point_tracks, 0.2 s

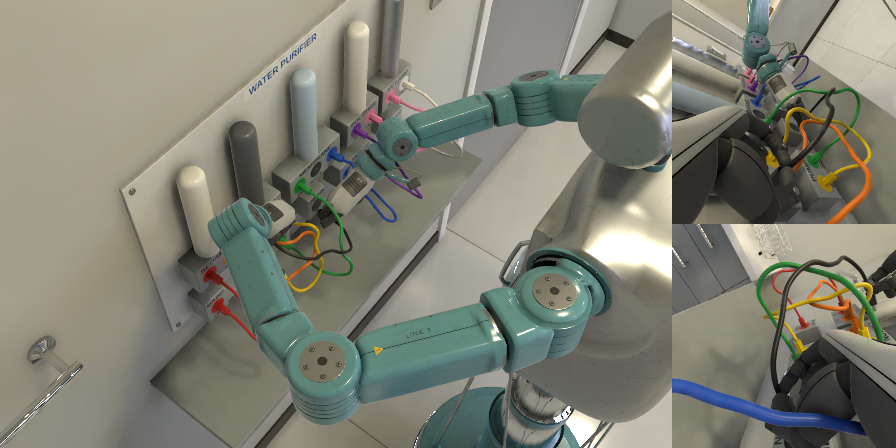R -16 -7 1541, -42 47 78, -59 51 -63, 0, tips 18 36 106, 19 51 109, 7 45 63. L -117 31 1331, -22 45 87, -55 67 -49, 0, tips 19 -38 107, 21 -53 109, 7 -45 62. Base. Camera 2273, 0 -58 -81
0: (352.9, 189.7, 1.448)
1: (330.0, 217.2, 1.548)
2: (324.1, 222.2, 1.535)
3: (0.018, 0.036, 0.106)
4: (0.019, 0.051, 0.109)
5: (0.007, 0.045, 0.063)
10: (279.1, 209.0, 1.227)
11: (264.8, 244.7, 1.326)
12: (271.6, 236.8, 1.336)
13: (0.019, -0.038, 0.107)
14: (0.021, -0.053, 0.109)
15: (0.007, -0.045, 0.062)
base: (0.000, 0.000, 0.000)

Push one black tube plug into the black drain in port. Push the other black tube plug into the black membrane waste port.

0: (354.4, 187.0, 1.449)
1: (332.0, 215.1, 1.548)
2: (326.2, 220.1, 1.536)
3: (0.019, 0.050, 0.098)
4: (0.022, 0.036, 0.098)
10: (279.2, 208.9, 1.227)
11: (264.9, 244.6, 1.326)
12: (271.7, 236.8, 1.336)
13: (0.019, -0.046, 0.102)
14: (0.021, -0.046, 0.104)
15: (0.007, -0.045, 0.063)
